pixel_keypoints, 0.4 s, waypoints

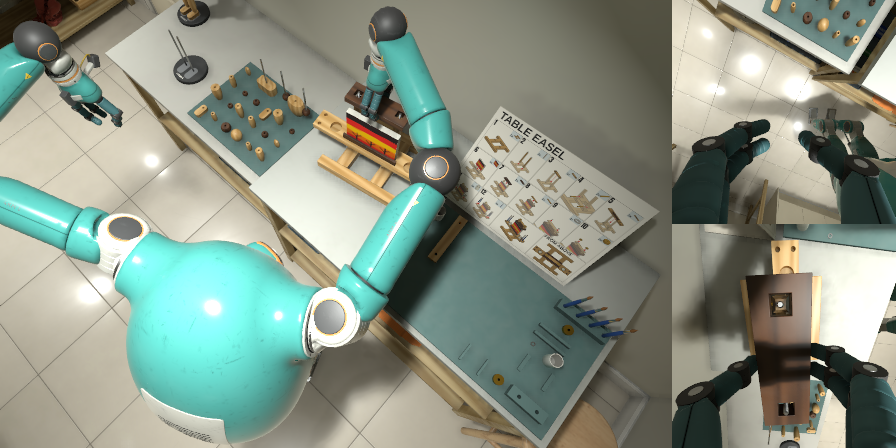R 107 -297 1001, 3 36 93, -55 78 -29, 50, tips 0 -34 145, 12 33 147, -12 33 147. L -546 -251 965, 2 36 93, 95 30 -13, 30, tips 0 25 146, 12 -23 147, -12 -23 147. Base. Camera 1102, -2 -36 -93

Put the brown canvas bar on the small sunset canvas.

R546278521547316516536339521t500522493i500482496m500482496 L241291500280345500264339499t500501500i500500500m500500500
